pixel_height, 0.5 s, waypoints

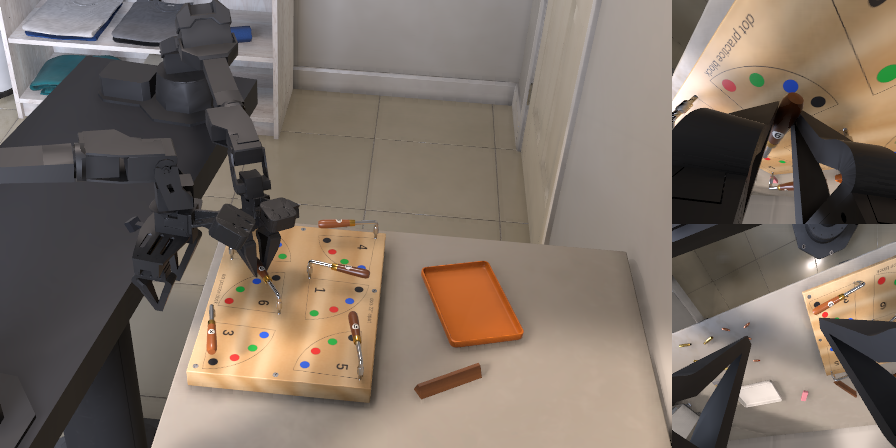R -199 837 936, -3 100 -5, 21 5 98, 66. L -97 1001 1171, 11 95 -30, 85 7 52, 12. Camera 1034, 2 61 79, 100 -3 0

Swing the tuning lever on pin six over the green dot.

R169288197 L241278033486452517497
